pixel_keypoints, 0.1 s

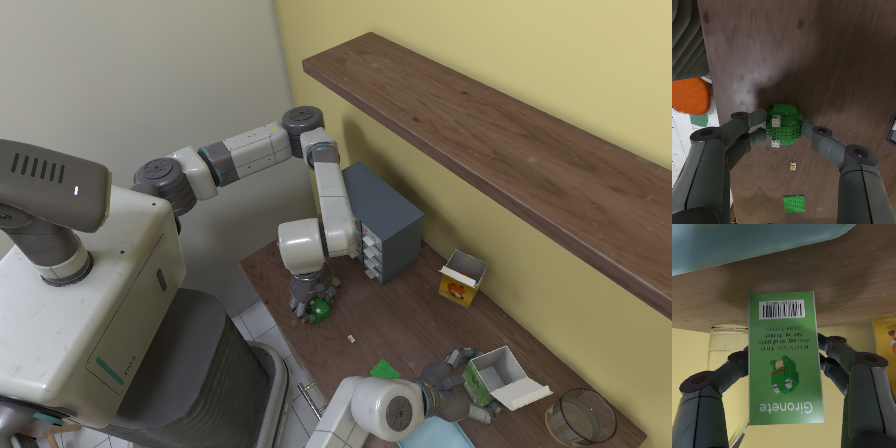R 275 282 653, 87 4 50, -33 -70 63, 54, tips 0 -36 145, 12 35 146, -12 35 147. L -38 181 794, 9 63 77, 81 -49 31, 36, tips 0 27 145, 12 -26 147, -12 -26 147. Camera 761, -10 -64 -77

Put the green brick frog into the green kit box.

R603747489661751498642704484t500509499i500492499m500492499 L475576490490611487475627493t500491497i500506498m500508498
